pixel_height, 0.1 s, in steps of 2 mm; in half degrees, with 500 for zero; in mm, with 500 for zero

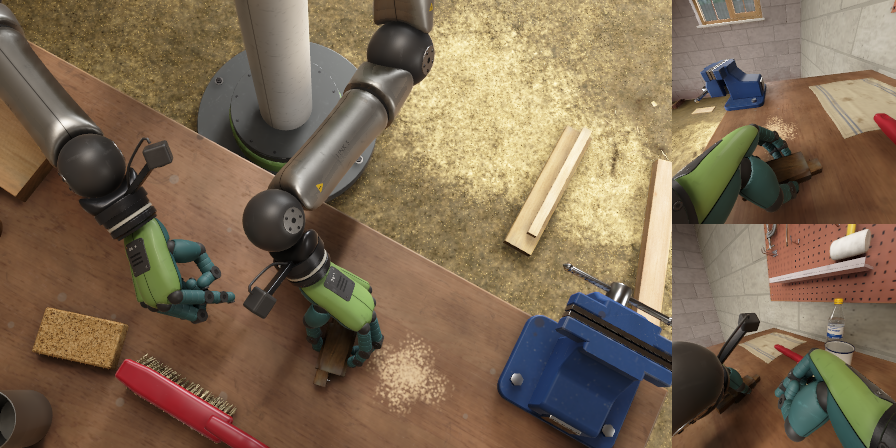R -127 782 113, 69 70 -20, -1 -26 -97, 0, tips 21 44 80, 18 48 124, 6 44 74, -10 40 66, -22 39 60. L 15 863 53, -10 86 -50, -96 4 28, 35, tips 15 -22 124, 24 -72 125, 6 -72 125, -10 -43 56, -22 -42 51. Camera 1766, 2 97 26, 100 -2 0

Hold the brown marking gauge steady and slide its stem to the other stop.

R224295492t501501500i500500500m500500500r500500500l500500500 L334356451500485500485t506463485i497520494m500519492r500500500l500500500
